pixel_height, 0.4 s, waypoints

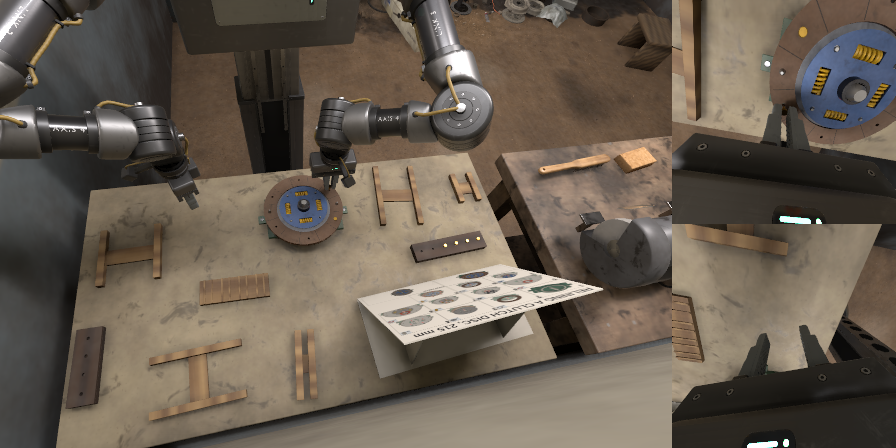R -292 766 449, 0 100 0, -55 0 84, 43. L 58 804 531, 0 100 0, -98 0 -19, 9. Base. Camera 878, 8 89 45, 100 -9 0

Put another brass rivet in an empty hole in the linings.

R188196112 L329184073500500500491 B500500500
